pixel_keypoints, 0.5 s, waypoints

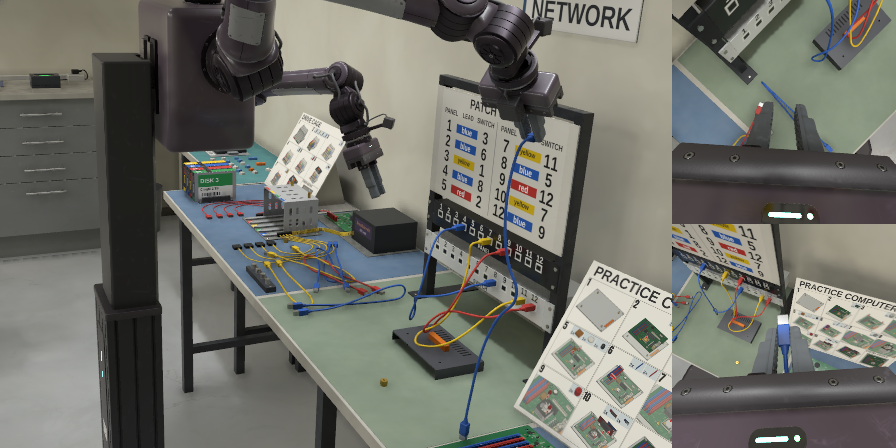R 309 -145 1256, 37 55 75, 79 23 -57, 13. L 98 -78 1896, 35 93 12, -43 27 -86, 23. Base. Camera 805, 4 -95 -31

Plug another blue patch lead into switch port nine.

R678284500688360497700363503 L523379500 B500500500
